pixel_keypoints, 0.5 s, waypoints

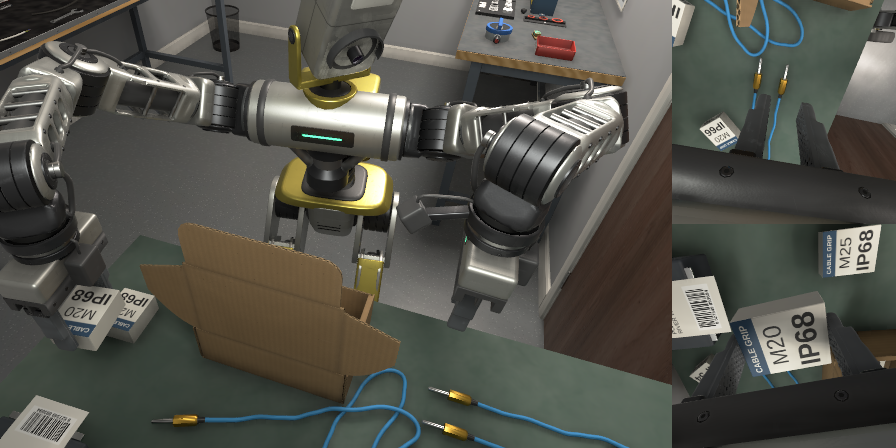R -308 110 561, -4 74 68, 16 -66 73, 71. L 143 97 524, -9 72 69, 31 -64 71, 26. Base. Camera 1495, 4 -74 -68

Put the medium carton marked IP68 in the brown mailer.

R225374442256544453268469450 L657514500 B500500500
